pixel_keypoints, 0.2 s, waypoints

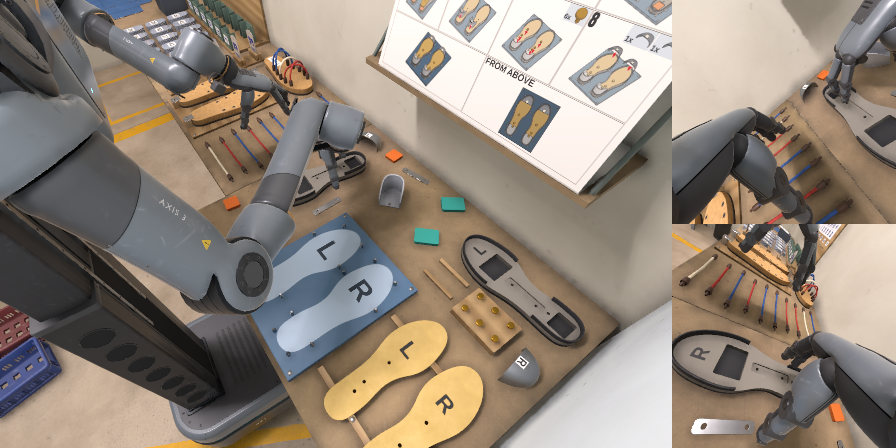R -13 -137 866, 7 61 79, -21 -77 61, 93, tips 17 -8 123, 29 101 125, 6 101 125, -13 40 67. L -180 -274 908, 6 61 79, -86 44 -27, 96, tips 17 13 122, 29 -106 123, 6 -107 125, -18 -107 121. Base. Camera 1529, -6 -60 -79

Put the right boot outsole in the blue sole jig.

R485354529498437526481391526t500501500i500499500m500500500r500500501
